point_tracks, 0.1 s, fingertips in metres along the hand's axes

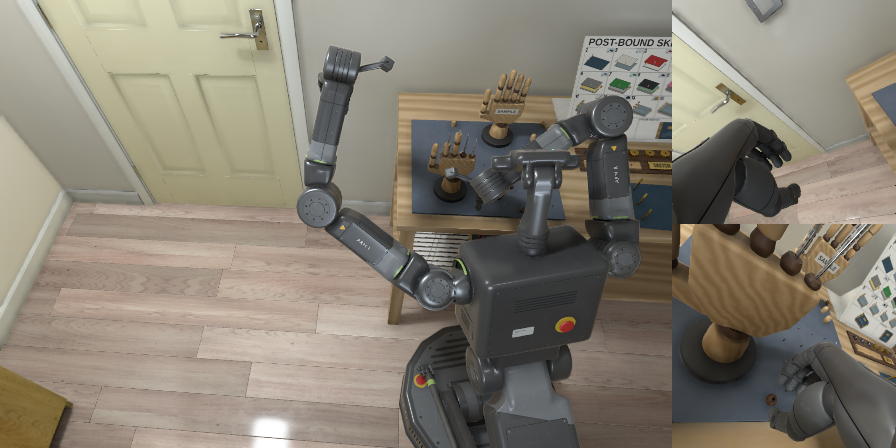R 415 -66 1348, 4 56 83, 48 -74 48, 29, tips 15 25 124, 21 69 126, 4 69 125, -13 69 122, -28 71 109. L 18 -305 1194, 4 56 83, 16 81 -56, 29, tips 15 -25 124, 21 -69 125, 4 -69 125, -12 -70 122, -28 -72 109. Base. Camera 1917, -4 -56 -83
0: (489.7, 172.8, 1.249)
1: (477.0, 206.2, 1.337)
2: (482.7, 194.0, 1.360)
3 thumb: (0.015, 0.025, 0.124)
4 index: (0.021, 0.069, 0.126)
5 middle: (0.004, 0.069, 0.125)
6 ring: (-0.013, 0.069, 0.122)
7 little: (-0.028, 0.071, 0.109)
10: (340.6, 62.9, 1.095)
11: (343.8, 109.4, 1.180)
12: (340.5, 96.5, 1.208)
13 thumb: (0.015, -0.025, 0.124)
14 index: (0.021, -0.069, 0.125)
15 middle: (0.004, -0.069, 0.125)
16 ring: (-0.012, -0.070, 0.122)
17 little: (-0.028, -0.072, 0.109)
base: (0.000, 0.000, 0.000)

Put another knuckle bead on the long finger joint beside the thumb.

0: (489.2, 173.7, 1.253)
1: (476.7, 206.9, 1.340)
2: (482.3, 194.8, 1.364)
3 thumb: (0.015, 0.025, 0.125)
4 index: (0.021, 0.070, 0.126)
6 ring: (-0.013, 0.070, 0.122)
7 little: (-0.028, 0.072, 0.109)
10: (340.5, 63.0, 1.095)
11: (343.7, 109.4, 1.181)
12: (340.5, 96.5, 1.208)
